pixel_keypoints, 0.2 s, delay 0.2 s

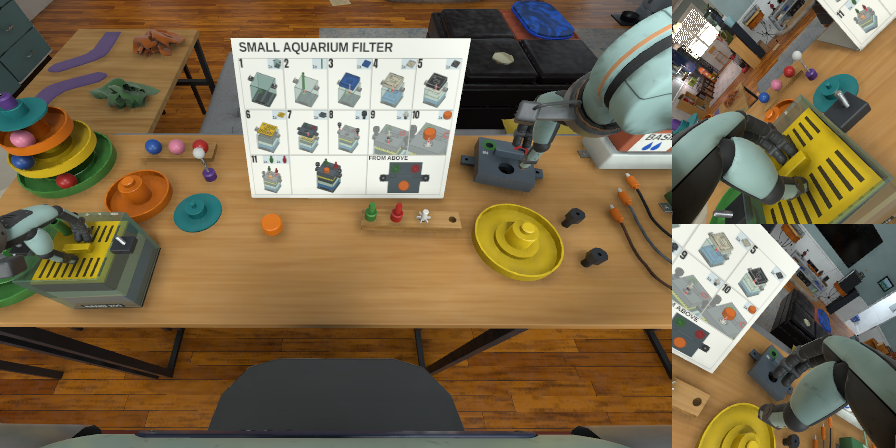R 267 -104 438, 0 53 84, 26 -82 52, 30, tips 12 18 104, 20 60 105, 6 61 105. L -406 36 482, 3 55 83, 3 83 -55, 24, tips 13 -21 105, 20 -58 105, 5 -59 105. Base. Head 0 54. Camera 543, 0 -54 -84

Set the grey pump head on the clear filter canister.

R746251538692390528690353531t500500500i500500500m500500500 L151440436221540446236498454t500500500i500500500m500500500 B500500500 E499500
